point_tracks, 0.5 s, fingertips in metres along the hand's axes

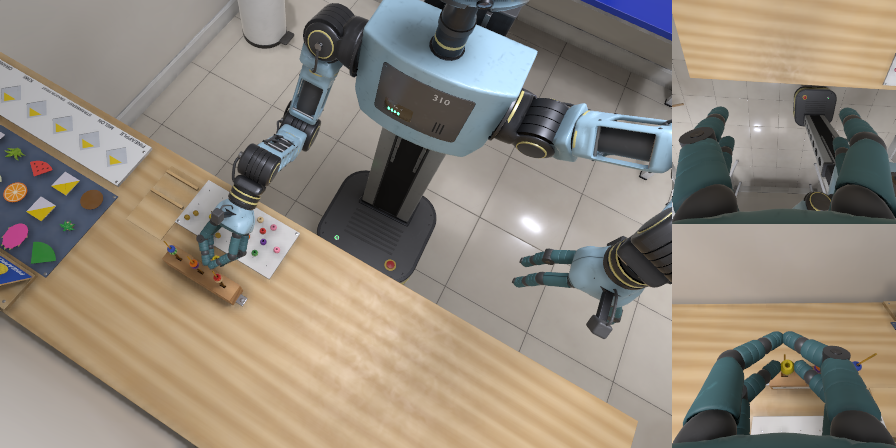R -253 74 891, -46 86 20, -86 -49 14, 0, tips 19 -7 130, 19 6 130, -19 19 131, -19 -11 131. L 349 103 654, -6 37 93, -88 -45 12, 112, tips 19 66 131, 19 -66 131, -19 -66 131, -19 66 131. Base. Camera 1078, 6 -37 -93
0: (237.4, 208.3, 0.867)
1: (217.5, 261.0, 0.890)
2: (209.6, 256.1, 0.893)
3 thumb: (0.019, -0.007, 0.130)
4 index: (0.019, 0.006, 0.130)
5 middle: (-0.019, 0.019, 0.131)
6 ring: (-0.019, -0.011, 0.131)
10: (616.7, 269.2, 0.542)
11: (523.5, 270.3, 0.662)
12: (605.4, 311.0, 0.646)
13 thumb: (0.019, 0.066, 0.131)
14 index: (0.019, -0.066, 0.131)
15 middle: (-0.019, -0.066, 0.131)
16 ring: (-0.019, 0.066, 0.131)
base: (0.000, 0.000, 0.000)

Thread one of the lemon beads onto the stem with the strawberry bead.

0: (232.6, 219.1, 0.866)
1: (212.7, 271.5, 0.889)
2: (204.8, 266.6, 0.891)
3 thumb: (0.019, -0.006, 0.129)
4 index: (0.019, 0.003, 0.129)
5 middle: (-0.019, 0.014, 0.130)
6 ring: (-0.019, -0.006, 0.129)
10: (616.8, 269.4, 0.542)
11: (523.5, 270.5, 0.662)
12: (605.4, 311.1, 0.646)
